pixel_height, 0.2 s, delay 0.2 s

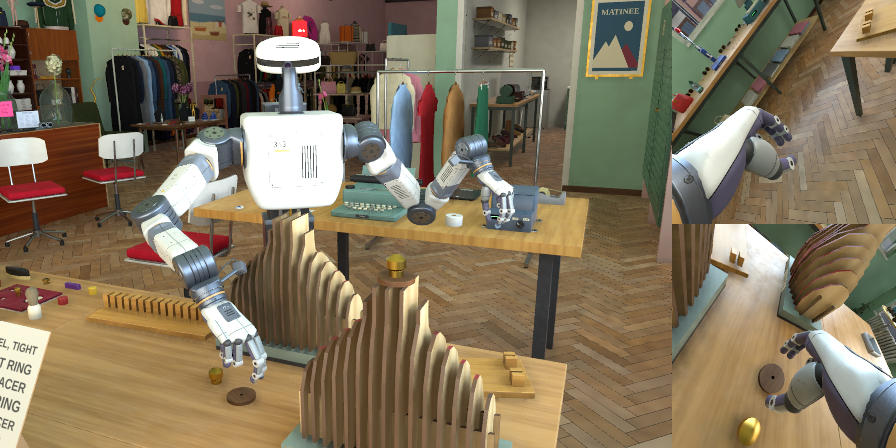R -195 577 1069, 0 100 0, 78 0 -62, 71, tips 15 4 124, 24 90 125, 7 89 125, -10 40 66, -21 39 59. L 451 431 1658, 0 100 0, -65 0 76, 23, tips 15 -28 124, 23 -66 126, 6 -66 125, -10 -40 66, -22 -39 60. Base. Camera 637, 0 26 97, 100 1 0

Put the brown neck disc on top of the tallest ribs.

R241379041500501499500t500500500i500500500m500500500r500500500l500500500 L494218207500500500501t500501500i499500500m500500500r500500501l500500500 B500500500
